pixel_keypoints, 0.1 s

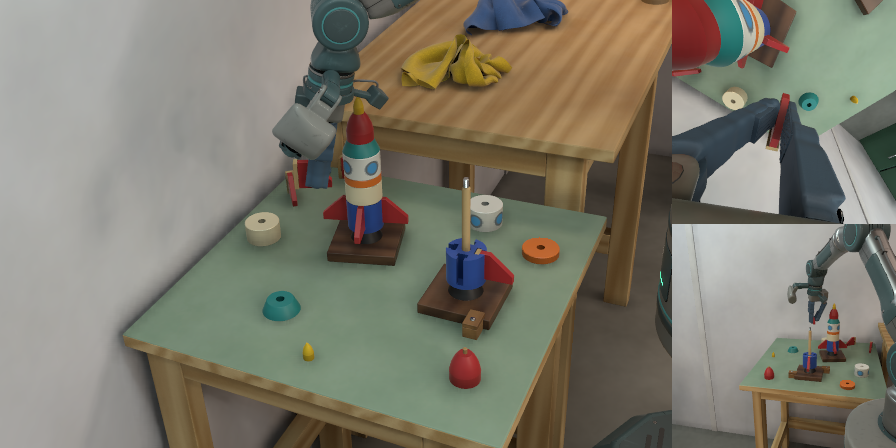R -27 -68 1316, -13 83 54, -4 54 -84, 8. Base. Camera 823, -7 -84 -54

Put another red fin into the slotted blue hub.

R520296495509407488512416493 B500500500
